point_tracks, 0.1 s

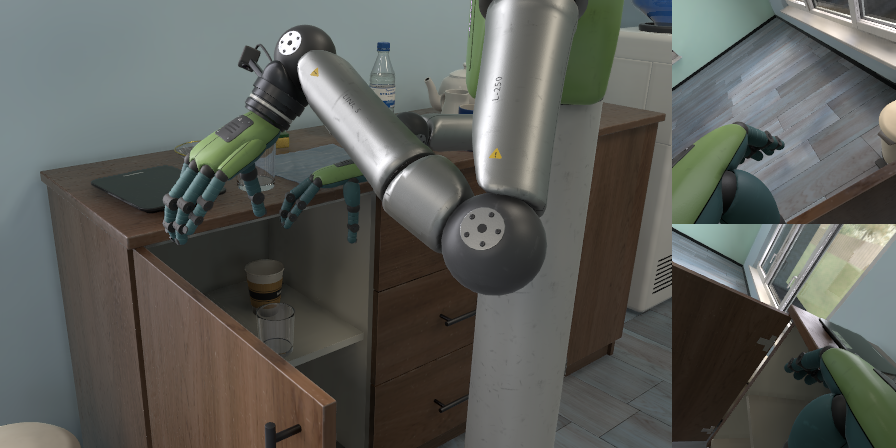R -27 8 1211, -28 94 17, -93 -23 -27, 96, tips 15 -12 123, 21 106 124, 4 106 125, -12 107 122, -28 104 102. L -146 -9 881, -8 88 46, 82 -20 54, 96, tips 15 12 123, 21 -104 125, 4 -107 125, -13 -107 122, -28 -104 102. Camera 1218, 1 -93 -35
0: (339.3, 160.1, 1.191)
1: (351.1, 235.6, 1.227)
2: (286.8, 220.0, 1.195)
3: (0.015, -0.012, 0.123)
4: (0.021, 0.106, 0.124)
5: (0.004, 0.106, 0.125)
6: (-0.012, 0.107, 0.122)
7: (-0.028, 0.104, 0.102)
10: (217.4, 123.8, 0.825)
11: (257.7, 207.0, 0.912)
12: (172.4, 225.6, 0.849)
13: (0.015, 0.012, 0.123)
14: (0.021, -0.104, 0.125)
15: (0.004, -0.107, 0.125)
16: (-0.013, -0.107, 0.122)
17: (-0.028, -0.104, 0.102)

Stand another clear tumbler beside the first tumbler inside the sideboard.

0: (326.8, 131.5, 1.186)
1: (338.2, 206.7, 1.231)
2: (274.1, 191.5, 1.195)
3: (0.015, -0.013, 0.123)
10: (217.3, 123.9, 0.825)
11: (257.7, 207.1, 0.912)
12: (172.3, 225.7, 0.849)
14: (0.021, -0.106, 0.124)
15: (0.004, -0.106, 0.125)
16: (-0.013, -0.106, 0.121)
17: (-0.028, -0.105, 0.102)
